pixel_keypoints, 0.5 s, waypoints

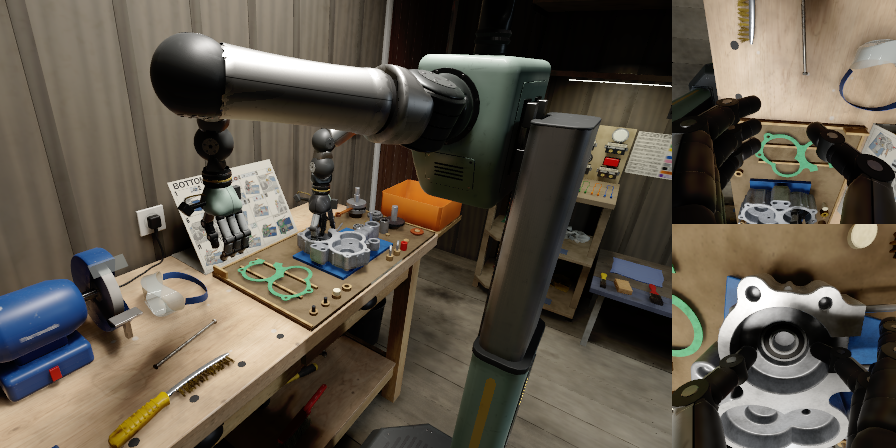R -58 37 1271, -6 94 35, 30 -32 90, 50, tips 0 -35 145, 23 89 140, 0 33 146, -23 90 140. L -254 50 853, -4 92 40, -79 -27 55, 42, tips 0 31 144, 23 -30 146, 0 -29 146, -23 -29 146. Base. Camera 632, 4 -91 -40

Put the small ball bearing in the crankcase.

R484457495477514491486503499t500498500i500512490m500502500r500512491 L383457500378525502397539498t500501500i500500500m500500500r500500500 B500500500
